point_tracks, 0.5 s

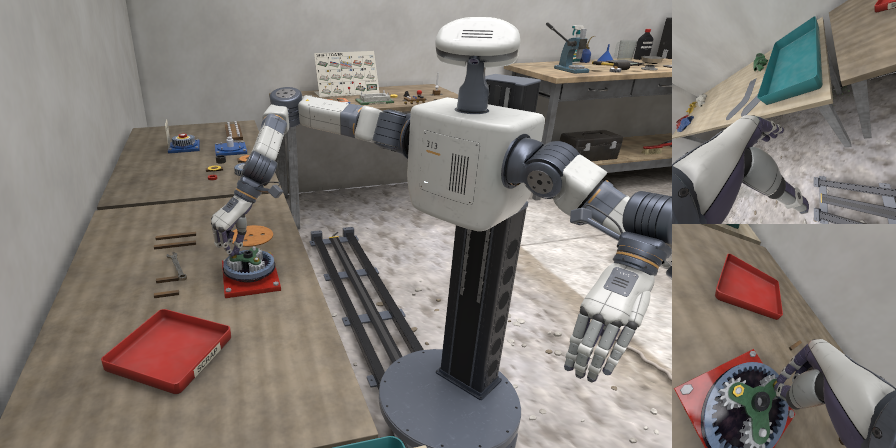R -263 69 1288, 1 90 44, -77 29 -57, 0, tips 15 41 123, 16 53 125, 6 44 74, -10 40 66, -22 39 60. L 396 192 784, 1 90 44, 72 -30 62, 96, tips 15 12 123, 21 -106 124, 4 -106 125, -13 -107 122, -28 -104 102. Base. Camera 705, -1 -90 -44
0: (227.5, 207.3, 1.235)
1: (235.7, 248.8, 1.294)
2: (228.7, 251.3, 1.282)
3: (0.015, 0.041, 0.123)
4: (0.016, 0.053, 0.125)
5: (0.006, 0.044, 0.074)
6: (-0.010, 0.040, 0.066)
7: (-0.022, 0.039, 0.060)
10: (606.9, 280.9, 0.732)
11: (603.9, 330.3, 0.820)
12: (573.2, 364.3, 0.748)
13: (0.015, 0.012, 0.123)
14: (0.021, -0.106, 0.124)
15: (0.004, -0.106, 0.125)
16: (-0.013, -0.107, 0.122)
17: (-0.028, -0.104, 0.102)
base: (0.000, 0.000, 0.000)

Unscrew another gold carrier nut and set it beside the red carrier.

0: (228.0, 208.8, 1.238)
1: (235.0, 249.8, 1.298)
2: (230.1, 253.1, 1.282)
3: (0.015, 0.036, 0.125)
4: (0.016, 0.055, 0.125)
5: (0.006, 0.043, 0.074)
6: (-0.010, 0.041, 0.065)
7: (-0.021, 0.039, 0.059)
10: (606.4, 281.1, 0.732)
11: (603.6, 330.4, 0.820)
12: (572.8, 364.6, 0.748)
